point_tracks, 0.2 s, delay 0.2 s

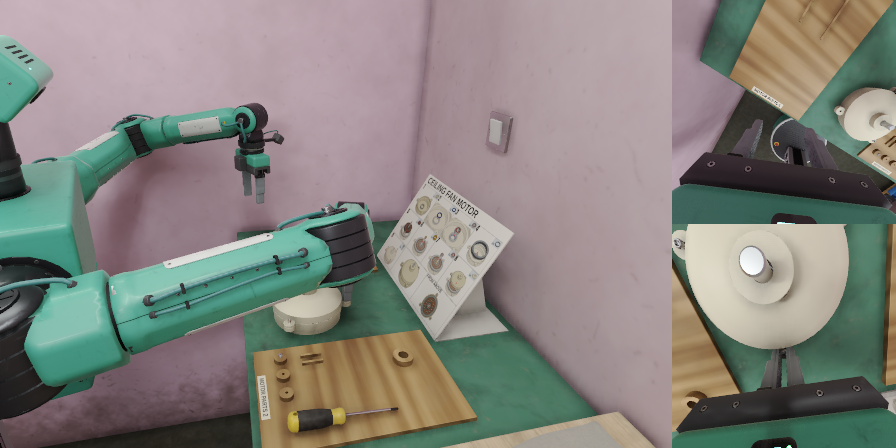R 27 174 1077, -3 91 41, -14 -41 90, 8. L -225 -80 1192, -3 91 40, 60 34 -72, 62. Base. Camera 651, 2 -91 -41
0: (348.0, 250.3, 1.028)
1: (346.9, 296.3, 1.065)
2: (345.0, 290.0, 1.090)
10: (251.0, 151.1, 1.144)
11: (260.0, 198.5, 1.163)
12: (246.1, 189.8, 1.221)
base: (0.000, 0.000, 0.000)

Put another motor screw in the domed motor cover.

0: (348.0, 250.0, 1.028)
1: (347.3, 297.2, 1.060)
2: (344.7, 288.6, 1.094)
10: (251.2, 151.2, 1.144)
11: (260.1, 198.6, 1.163)
12: (246.2, 189.8, 1.222)
